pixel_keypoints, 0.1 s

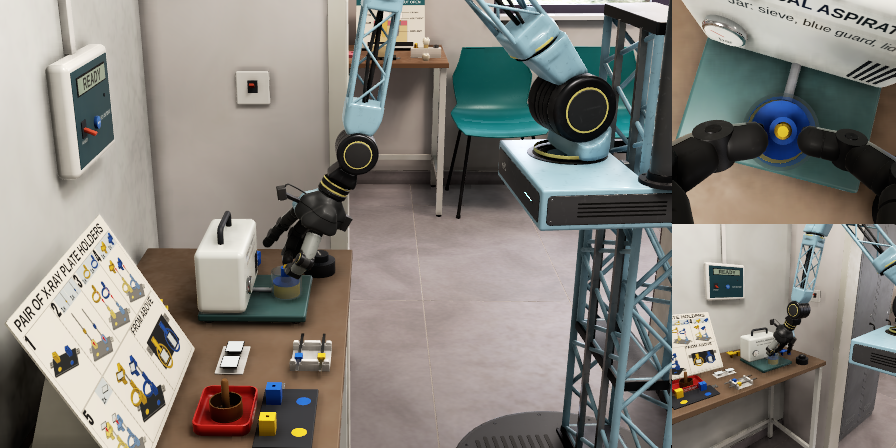R -97 88 1811, -49 83 25, -17 -38 91, 21, tips 0 -24 158, 30 105 171, 0 20 160, -30 104 172. Base. Camera 787, -1 -94 -35

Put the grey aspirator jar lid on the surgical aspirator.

R480486499452568497450553501t500500500i500516489m500501500r500518488 B500500500
